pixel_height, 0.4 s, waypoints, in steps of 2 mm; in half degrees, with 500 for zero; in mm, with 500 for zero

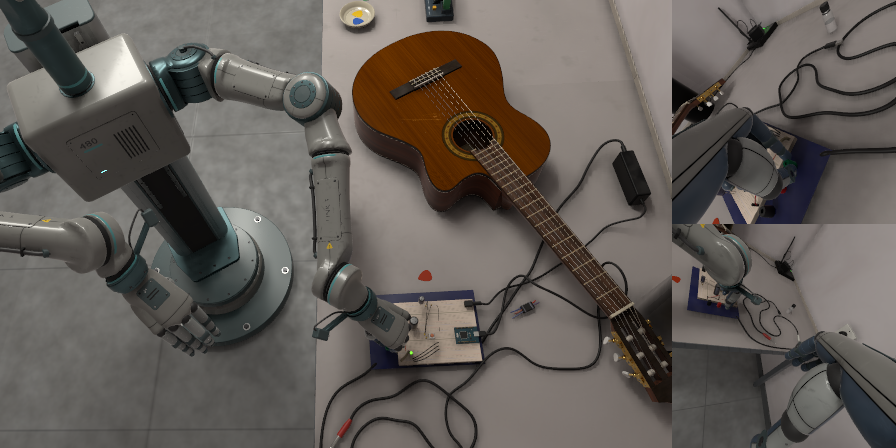R -321 874 274, 0 100 0, 78 0 -62, 93, tips 15 -10 122, 21 103 119, 4 105 123, -13 105 119, -28 101 98. L 16 1076 268, 0 100 1, -88 -1 48, 0, tips 15 -40 121, 16 -61 122, 7 -34 78, -8 -28 66, -16 -31 57. Camera 1872, -7 89 45, 100 8 0

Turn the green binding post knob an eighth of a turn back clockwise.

R190315499 L385345398501457500500t502484494i501511497m500501495r500500497l500500500
